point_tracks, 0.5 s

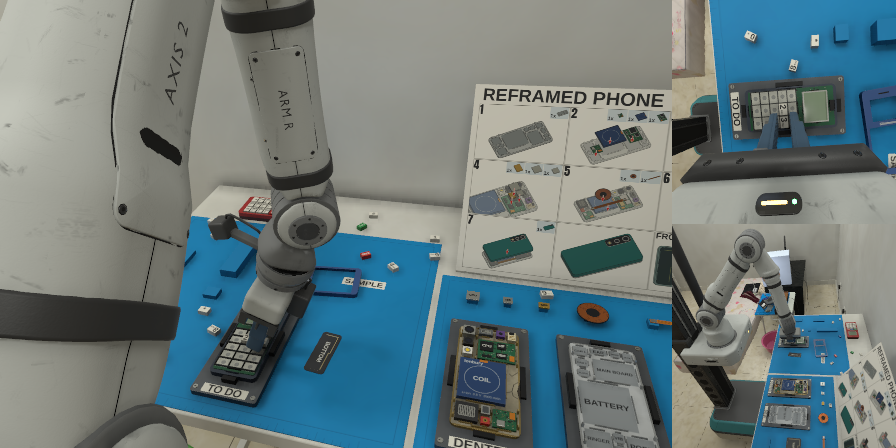R -103 149 673, -31 74 59, 26 -53 81, 16. Camera 518, -6 -84 -54
0: (280.3, 272.6, 0.602)
1: (253.3, 343.5, 0.658)
2: (263.6, 324.2, 0.688)

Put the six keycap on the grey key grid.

0: (285.1, 257.8, 0.599)
1: (257.5, 332.4, 0.653)
2: (269.2, 310.4, 0.687)
